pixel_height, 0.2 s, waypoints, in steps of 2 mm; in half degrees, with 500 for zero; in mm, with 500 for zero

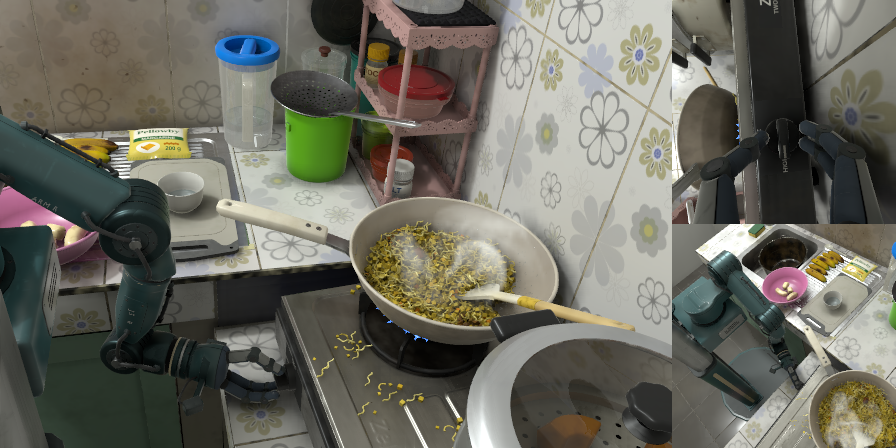R -36 761 648, 98 11 -13, -11 99 2, 30, tips 0 -23 122, 10 22 123, -10 22 123. Camera 1495, 4 58 81, 100 -8 0

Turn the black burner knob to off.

R273378367501500501501t500499500i500500500m500500500
